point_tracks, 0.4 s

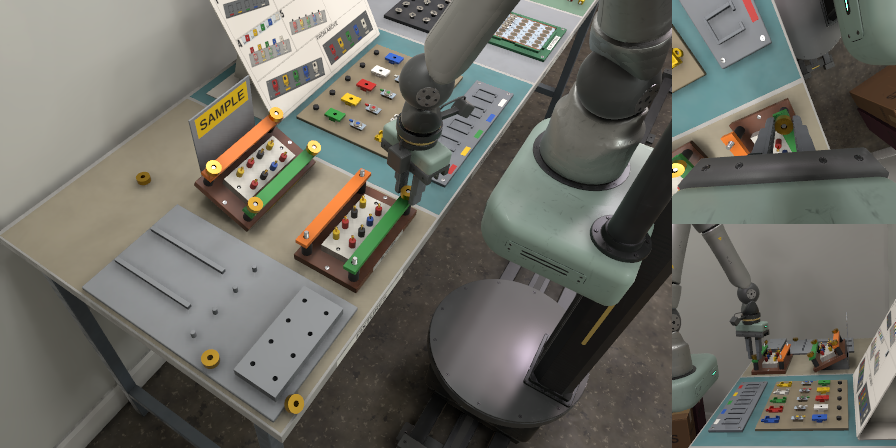R 123 -56 946, -2 64 77, 60 62 -51, 25. Base. Camera 755, 2 -64 -77
0: (416.3, 136.7, 0.854)
1: (398.6, 182.7, 0.958)
2: (416.2, 198.2, 0.935)
base: (0.000, 0.000, 0.000)

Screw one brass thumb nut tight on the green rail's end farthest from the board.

0: (416.4, 136.7, 0.854)
1: (403.6, 186.8, 0.951)
2: (411.0, 193.9, 0.941)
